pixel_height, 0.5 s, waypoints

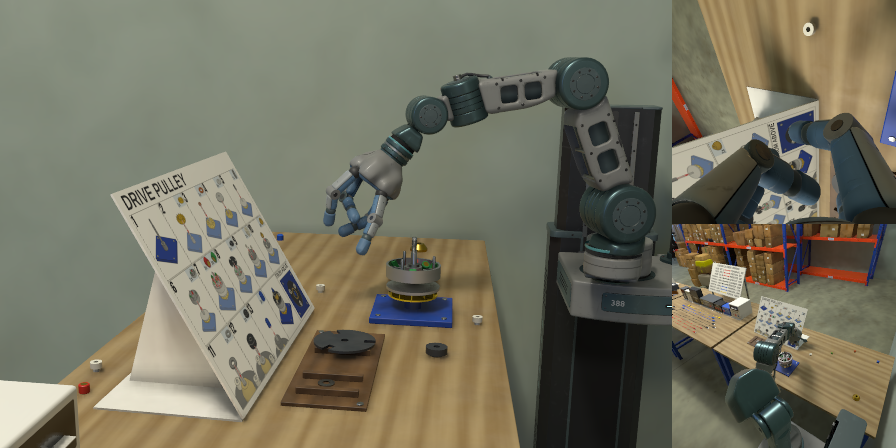R 8 307 1463, -62 78 -6, 43 27 -86, 53, tips 0 29 121, 20 0 158, 0 100 154, -20 0 157. Base. Camera 473, 0 21 98, 100 -1 0

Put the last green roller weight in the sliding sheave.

R310226136442545482499t500500500i500500500m500500500r500500500 B500500500
